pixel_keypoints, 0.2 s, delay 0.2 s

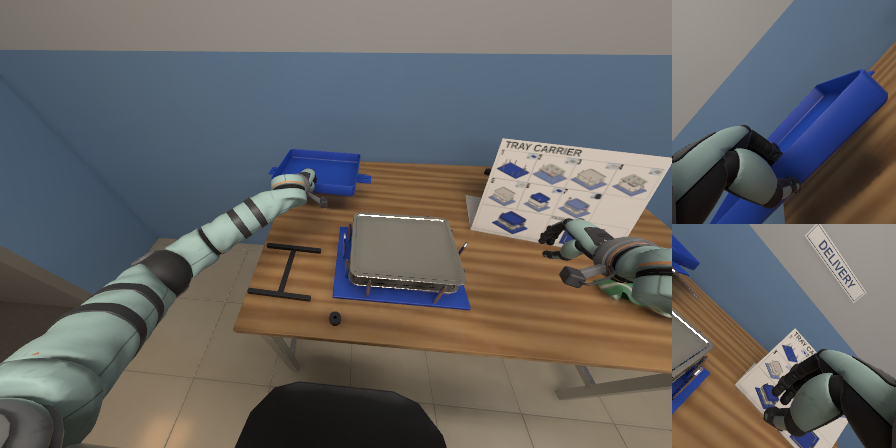R 420 45 444, 10 38 92, 24 -91 35, 13, tips 13 26 104, 18 52 106, 3 52 105. L -75 -112 712, 6 30 95, -11 95 -29, 0, tips 13 -32 103, 18 -43 104, 3 -43 105. Base. Head 5 42. Camera 606, -1 -67 -75

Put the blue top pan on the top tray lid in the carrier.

R771497499710542502708523497t500500500i499501500m500500500 L467396447474435456475426456t504472484i498518490m501513492 B500500500
